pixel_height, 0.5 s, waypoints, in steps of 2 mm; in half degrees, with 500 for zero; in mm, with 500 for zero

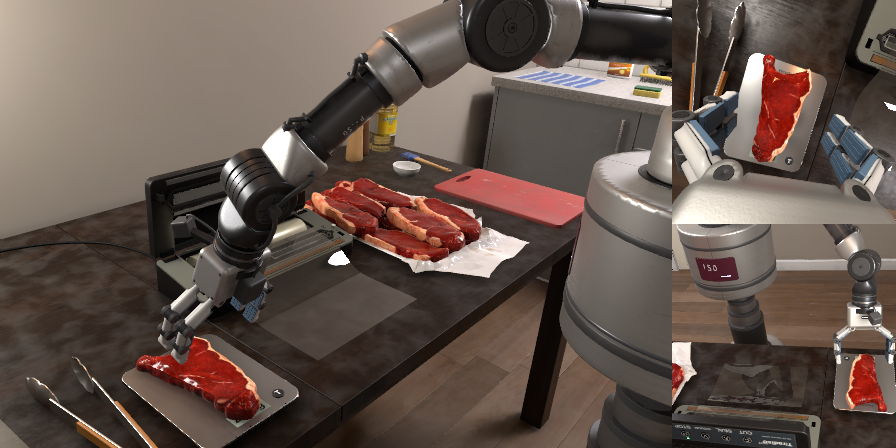R -155 488 728, -30 93 22, 60 0 80, 120. Camera 1342, 2 40 92, 100 -5 0

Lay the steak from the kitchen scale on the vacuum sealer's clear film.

R207338419500501500487
